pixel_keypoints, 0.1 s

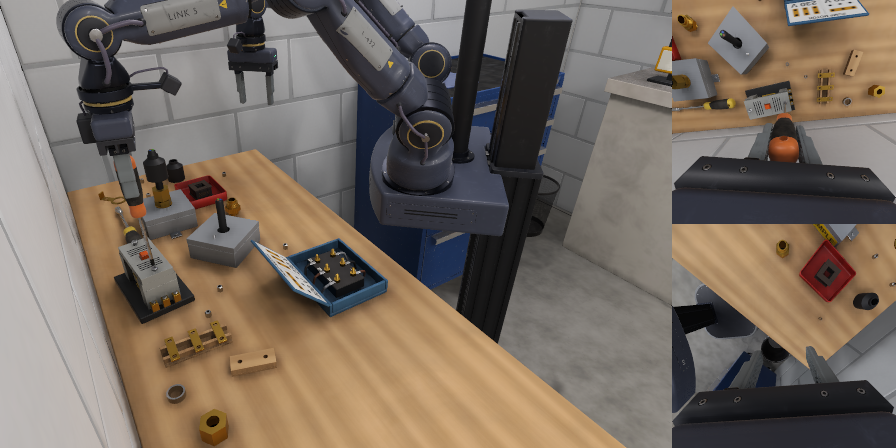R -201 -318 1158, 0 84 54, -98 -10 16, 62. L -319 -62 708, -1 84 54, 37 50 -78, 32. Base. Camera 1425, 0 -85 -53

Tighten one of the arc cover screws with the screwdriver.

R416238500436313500405311500 L275326497298442519292436477 B500500500
